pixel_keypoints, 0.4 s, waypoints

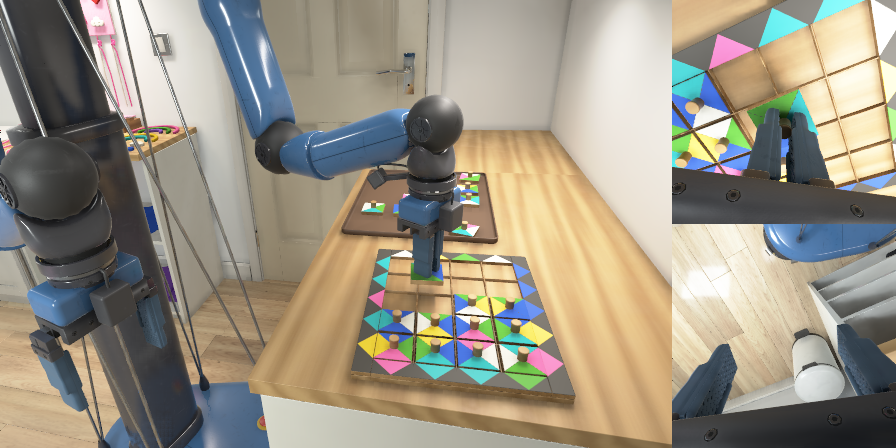R -248 159 492, 5 90 44, 48 -41 77, 94. L 143 65 682, 5 89 45, 70 -35 63, 12. Base. Camera 430, -5 -90 -44

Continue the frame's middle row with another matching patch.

R251573501 L602488472603588471592598476 B500500500
